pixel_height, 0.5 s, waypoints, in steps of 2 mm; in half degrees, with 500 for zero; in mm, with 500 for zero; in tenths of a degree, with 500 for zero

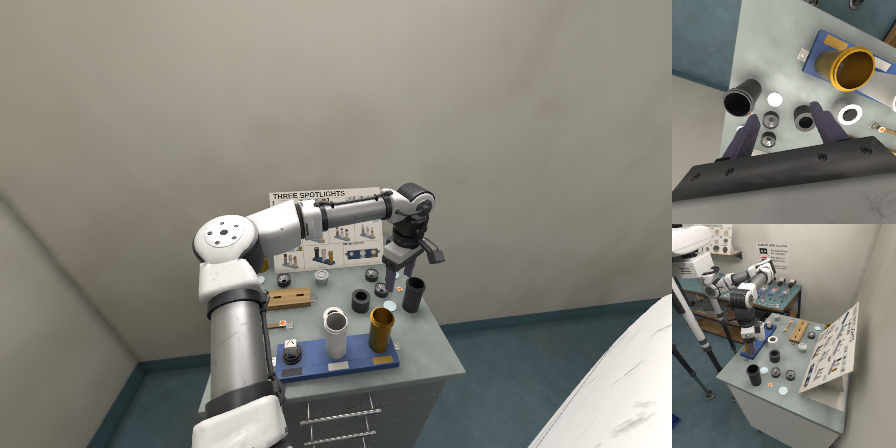R 165 425 431, 0 100 -1, -76 0 -65, 71. Base. Camera 1485, 0 51 86, 100 0 0

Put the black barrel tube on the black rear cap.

R417273518501448500500 B500500500
